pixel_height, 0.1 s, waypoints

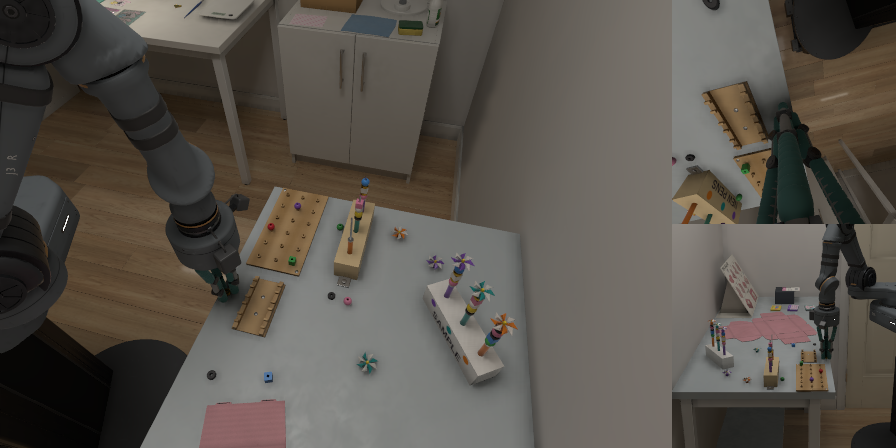R -201 634 370, -1 100 0, -97 -1 -26, 13. Base. Camera 647, 1 77 64, 100 -1 0

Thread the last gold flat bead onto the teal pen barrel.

R228282029501501499487 B500500500
